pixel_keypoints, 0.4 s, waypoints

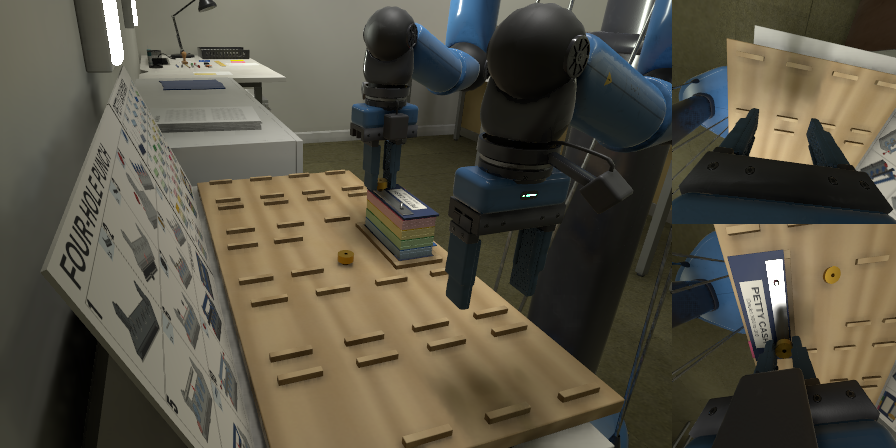R 73 -72 786, -3 91 41, -91 14 -38, 24. L 158 63 484, -3 91 41, -94 12 -32, 68. Base. Camera 372, 3 -91 -41

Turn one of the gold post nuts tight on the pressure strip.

R548323499552436480535432519 L675422500 B500500500
